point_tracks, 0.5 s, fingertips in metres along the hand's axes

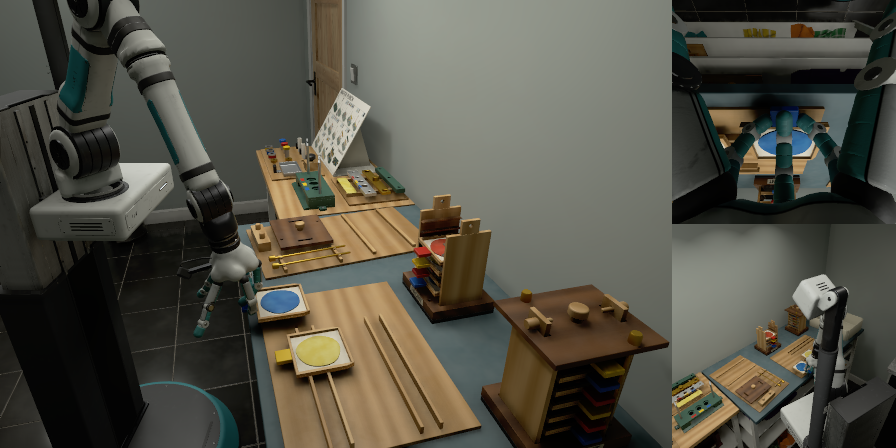R -190 172 1017, 20 86 47, 62 -48 62, 89, tips 0 -124 123, 114 -37 127, 15 16 147, 6 -8 132, -19 -9 146. Base. Camera 647, -1 -90 -44
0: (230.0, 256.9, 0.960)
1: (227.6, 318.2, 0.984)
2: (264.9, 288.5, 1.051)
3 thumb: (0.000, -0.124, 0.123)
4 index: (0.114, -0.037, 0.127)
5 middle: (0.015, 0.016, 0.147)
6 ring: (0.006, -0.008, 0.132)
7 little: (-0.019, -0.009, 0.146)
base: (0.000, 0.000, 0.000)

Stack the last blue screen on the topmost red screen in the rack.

0: (253.3, 240.1, 0.951)
1: (250.5, 300.5, 0.977)
2: (282.1, 276.9, 1.036)
3 thumb: (0.000, -0.124, 0.124)
4 index: (0.118, -0.038, 0.123)
5 middle: (0.004, 0.006, 0.140)
6 ring: (0.005, -0.007, 0.134)
7 little: (-0.007, -0.001, 0.138)
